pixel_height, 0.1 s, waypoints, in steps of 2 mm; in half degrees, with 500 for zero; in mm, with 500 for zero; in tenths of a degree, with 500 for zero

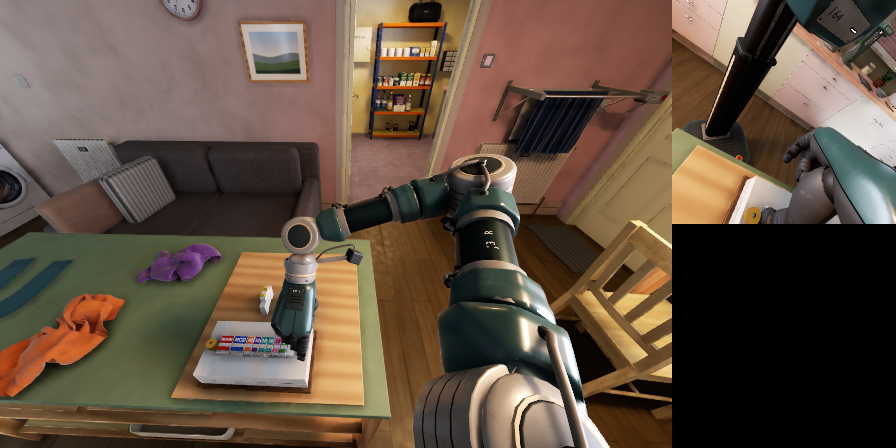R -63 482 221, 0 100 1, -14 1 -99, 39, tips 15 9 124, 15 84 126, 6 44 74, -10 40 66, -22 39 60. Base. Camera 1488, 0 63 78, 100 0 0

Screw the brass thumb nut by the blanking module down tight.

R315345513500500499499t500500500i500501499m500500500r500500499l500500499 B500500500
